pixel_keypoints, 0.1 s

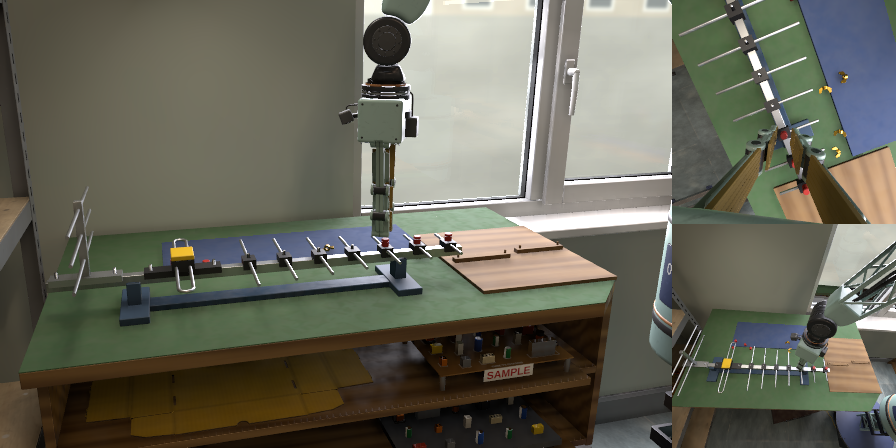R 90 -4 1259, 0 96 29, 24 -28 93, 27. Base. Camera 1293, 0 -96 -29

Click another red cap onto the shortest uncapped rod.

R526394502523489502526479503
